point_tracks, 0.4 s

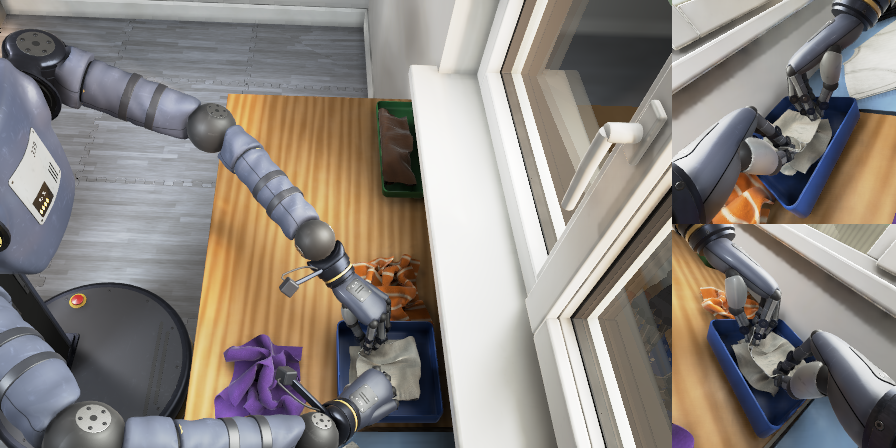R 58 294 1083, 10 30 95, 78 -62 12, 0, tips 14 40 125, 22 50 126, 10 55 127, -12 47 122, -28 49 109. L 57 224 1135, 11 81 58, -79 -28 54, 0, tips 16 -43 124, 22 -53 127, 9 -52 127, -12 -47 122, -27 -49 109. Base. Camera 1846, 5 -59 -80
0: (364.5, 384.8, 0.969)
1: (363.5, 392.0, 1.082)
2: (372.2, 384.7, 1.084)
3: (0.014, 0.040, 0.125)
4: (0.022, 0.050, 0.126)
5: (0.010, 0.055, 0.127)
6: (-0.012, 0.047, 0.122)
7: (-0.028, 0.049, 0.109)
10: (360.3, 295.5, 1.066)
11: (361.2, 341.2, 1.140)
12: (370.0, 345.4, 1.129)
13: (0.016, -0.043, 0.124)
14: (0.022, -0.053, 0.127)
15: (0.009, -0.052, 0.127)
16: (-0.012, -0.047, 0.122)
17: (-0.027, -0.049, 0.109)
base: (0.000, 0.000, 0.000)

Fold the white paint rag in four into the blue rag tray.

0: (363.6, 385.0, 0.974)
1: (360.7, 393.1, 1.086)
2: (369.5, 386.1, 1.089)
3: (0.021, 0.080, 0.102)
4: (0.018, 0.026, 0.113)
5: (0.005, 0.039, 0.119)
6: (-0.012, 0.048, 0.122)
7: (-0.028, 0.050, 0.109)
10: (359.5, 298.0, 1.069)
11: (358.6, 342.7, 1.145)
12: (367.5, 347.0, 1.135)
13: (0.020, -0.079, 0.103)
14: (0.018, -0.029, 0.115)
15: (0.005, -0.038, 0.119)
17: (-0.028, -0.049, 0.109)
